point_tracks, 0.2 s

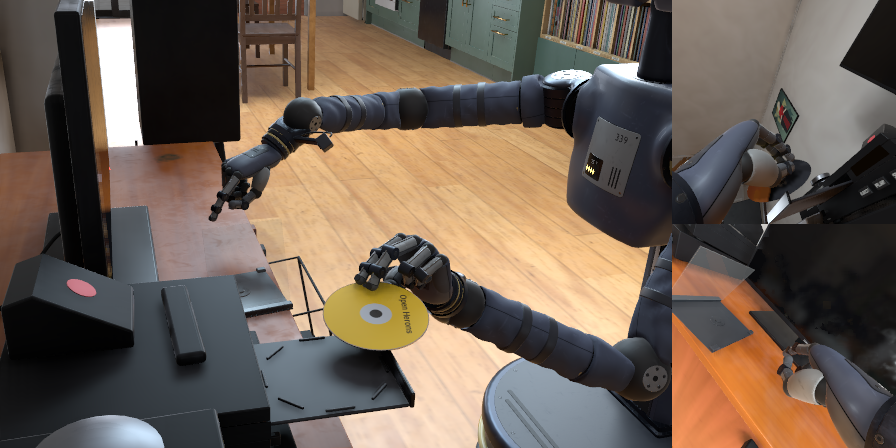R -177 -16 1352, -24 94 22, -74 -3 -67, 0, tips 33 78 95, 29 110 121, 5 40 64, -10 37 59, -22 37 54. L 40 72 879, -64 31 -70, -1 91 41, 0, tips 16 -42 124, 23 -54 125, 6 -52 125, -10 -43 56, -22 -42 51. Camera 1246, 3 -92 -40
0: (252.1, 151.0, 1.325)
1: (242.5, 214.6, 1.358)
2: (233.4, 214.2, 1.345)
3: (0.033, 0.078, 0.095)
4: (0.029, 0.110, 0.121)
5: (0.005, 0.040, 0.064)
6: (-0.010, 0.037, 0.059)
7: (-0.022, 0.037, 0.054)
10: (424.6, 249.8, 0.963)
11: (368.2, 290.9, 0.883)
12: (368.7, 276.1, 0.875)
13: (0.016, -0.042, 0.124)
14: (0.023, -0.054, 0.125)
15: (0.006, -0.052, 0.125)
16: (-0.010, -0.043, 0.056)
17: (-0.022, -0.042, 0.051)

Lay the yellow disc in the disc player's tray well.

0: (252.0, 151.1, 1.325)
1: (242.4, 214.7, 1.359)
2: (233.3, 214.3, 1.345)
3: (0.033, 0.077, 0.095)
5: (0.005, 0.040, 0.065)
6: (-0.010, 0.037, 0.060)
7: (-0.022, 0.038, 0.054)
10: (393.4, 263.0, 0.952)
11: (339.6, 304.6, 0.864)
12: (340.4, 289.4, 0.856)
13: (0.017, -0.052, 0.120)
14: (0.022, -0.048, 0.123)
15: (0.006, -0.047, 0.122)
16: (-0.010, -0.044, 0.056)
17: (-0.021, -0.041, 0.052)
